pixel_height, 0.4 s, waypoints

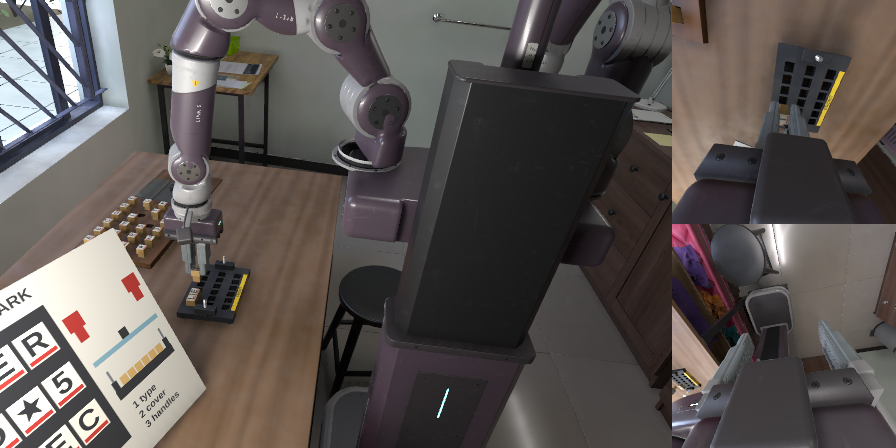R 468 381 1012, 0 100 0, 100 0 -8, 94. L -214 585 712, 0 100 0, 100 0 -8, 16. Base. Camera 661, 5 54 84, 100 -10 0

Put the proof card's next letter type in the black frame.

R517140279 L197270064499500500497 B500500500
